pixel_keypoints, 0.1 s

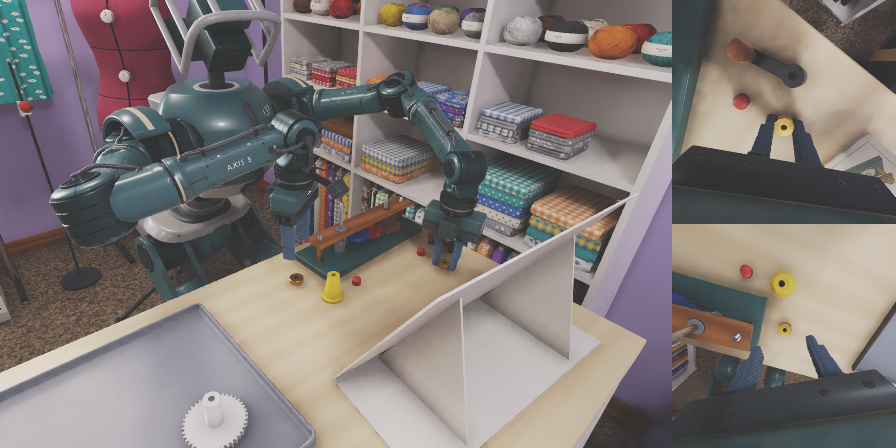R -72 34 777, -3 86 51, -30 48 -82, 60. L 226 77 879, -5 87 50, 87 29 -41, 25. Base. Camera 520, 4 -86 -51

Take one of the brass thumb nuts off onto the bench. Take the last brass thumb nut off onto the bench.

R463392470479474466447499479 L618479501612557507603552495 B500500500
